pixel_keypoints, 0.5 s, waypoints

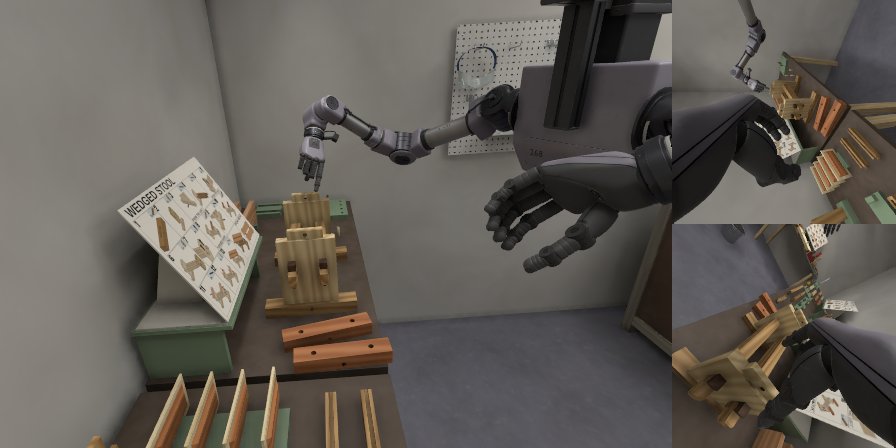R -82 -132 1125, -29 91 29, 24 37 -90, 70, tips 15 -11 123, 26 104 125, 5 43 78, -11 40 70, -27 37 65. L 222 30 426, -67 69 27, 5 40 -92, 46, tips 15 -16 124, 23 -77 125, 5 -77 125, -14 -78 122, -35 -78 109. Base. Camera 1416, -5 -91 -40

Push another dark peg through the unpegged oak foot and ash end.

R484382499471431496476442504t500510501i499494501m500501496r500500496l500501495 L769428498697555506670519496t500500500i500500500m500500500r500500500l500501500 B500500500
